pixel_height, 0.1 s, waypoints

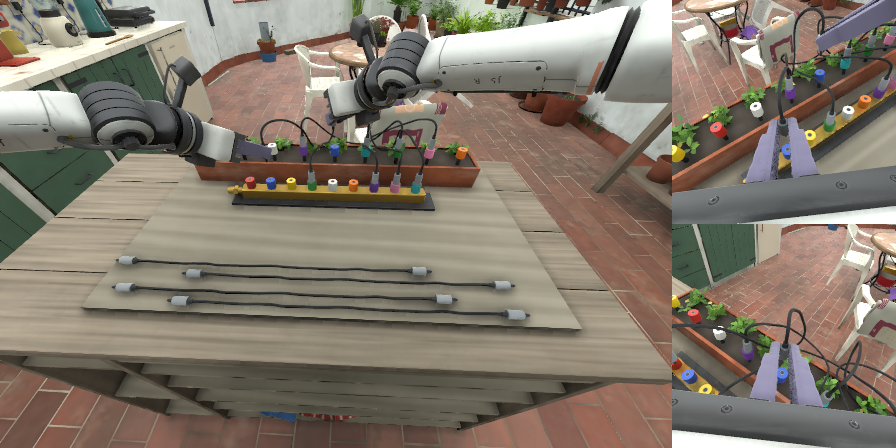R -3 247 577, -37 58 73, 90 1 44, 13. L -160 282 492, 40 58 71, 87 0 -49, 13. Base. Head 0 46. Camera 434, 0 72 70, 100 0 0

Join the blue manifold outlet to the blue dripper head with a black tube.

R334125168501500500487 L263161125500500500487 B500500500 E501500
